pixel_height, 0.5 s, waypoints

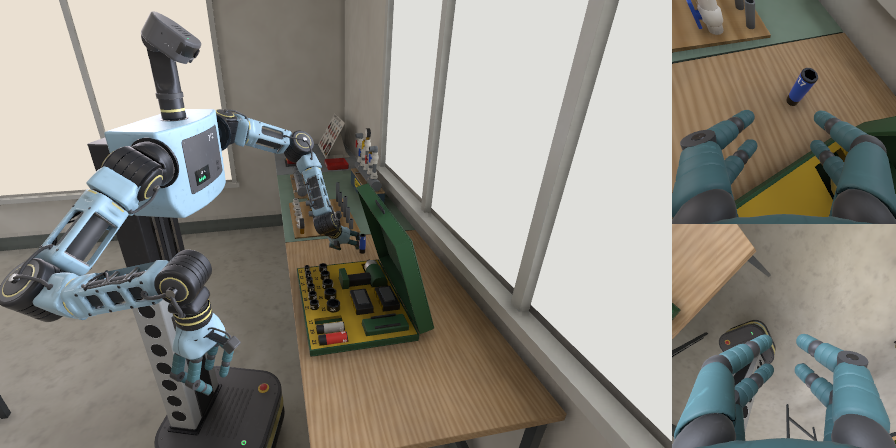R -243 552 477, 0 100 0, -46 0 -89, 24, tips 18 -20 131, 19 21 131, -19 20 131, -19 -20 131. L 41 726 1268, 38 71 60, 92 -23 -31, 61, tips 19 39 131, 19 -39 131, -19 -39 131, -19 39 131. Base. Camera 812, 0 45 89, 100 1 0

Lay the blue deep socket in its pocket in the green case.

R207374260499499500499i500500500m500500500r500500500 L354242068529529514501t500500500i500500500m500500500r500500500 B500500500
